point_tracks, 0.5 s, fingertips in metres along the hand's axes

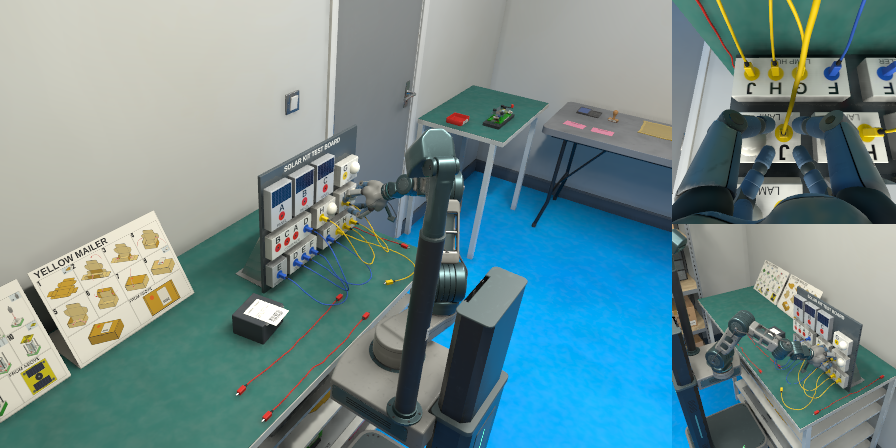R 60 -77 2037, -70 19 69, -71 -33 -63, 41, tips 0 -29 158, 28 0 158, 0 30 157, -31 0 157. Base. Camera 1214, 4 -84 -53
0: (376.6, 194.1, 1.955)
1: (357.3, 204.6, 2.056)
2: (345.8, 198.6, 2.018)
3 thumb: (0.000, -0.029, 0.158)
4 index: (0.028, 0.000, 0.158)
5 middle: (0.000, 0.030, 0.157)
6 ring: (-0.031, 0.000, 0.157)
base: (0.000, 0.000, 0.000)

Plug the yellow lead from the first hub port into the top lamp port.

0: (387.0, 190.9, 1.930)
1: (366.3, 204.3, 2.026)
2: (355.0, 199.2, 1.985)
4 index: (0.029, 0.000, 0.158)
5 middle: (0.000, 0.031, 0.157)
base: (0.000, 0.000, 0.001)
